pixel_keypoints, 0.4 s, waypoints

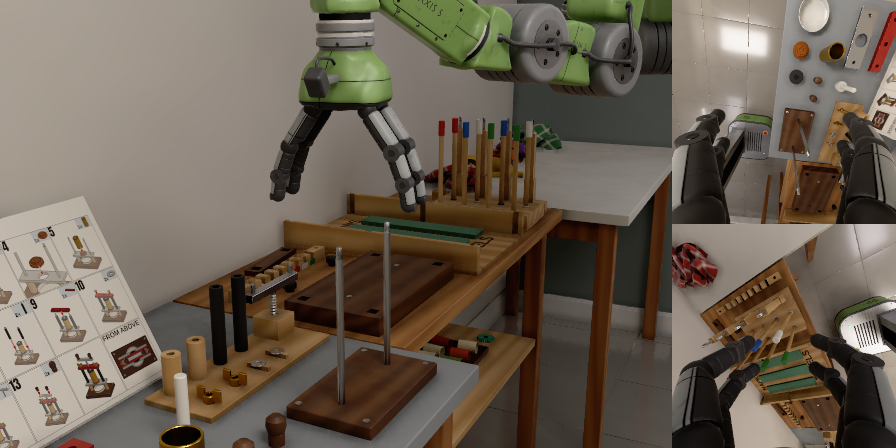R 524 -345 1934, -19 92 36, 55 40 -73, 61, tips 18 -39 146, 18 38 147, -18 38 147, -18 -38 147. L 12 -36 861, 2 96 26, -92 -9 38, 126, tips 18 74 147, 18 -74 147, -18 -74 147, -18 74 147. Base. Camera 1301, -2 -96 -26

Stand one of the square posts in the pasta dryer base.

R715213519693284509716291518t500508500i500491500m500491500r500509500 L509280500 B499500500
